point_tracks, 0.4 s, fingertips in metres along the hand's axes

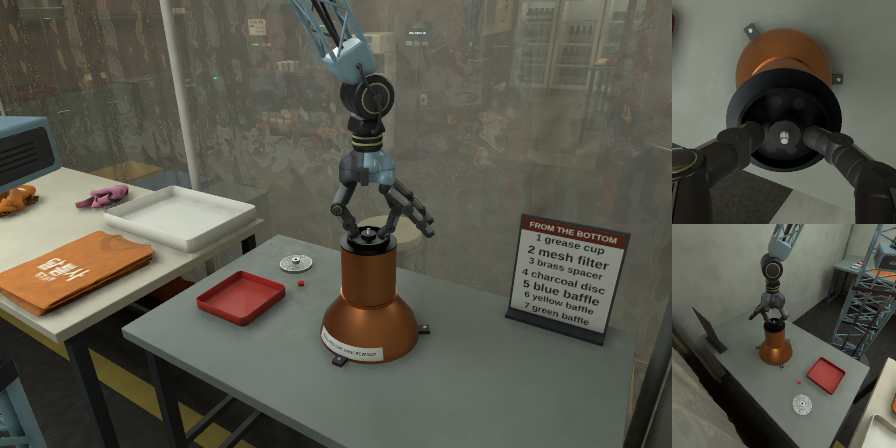R 68 11 995, 4 91 42, 99 3 -16, 36, tips 0 -31 176, 30 124 157, 0 28 178, -30 124 157. Camera 693, -3 -91 -42
0: (366.6, 174.0, 0.945)
1: (354.1, 227.6, 1.000)
2: (380.5, 228.4, 0.991)
3 thumb: (0.000, -0.031, 0.176)
4 index: (0.030, 0.124, 0.157)
5 middle: (0.000, 0.028, 0.178)
6 ring: (-0.030, 0.124, 0.157)

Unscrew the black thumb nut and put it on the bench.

0: (366.2, 174.8, 0.945)
1: (360.4, 224.2, 1.017)
2: (373.5, 233.3, 0.974)
3 thumb: (0.000, -0.028, 0.176)
5 middle: (0.000, 0.026, 0.178)
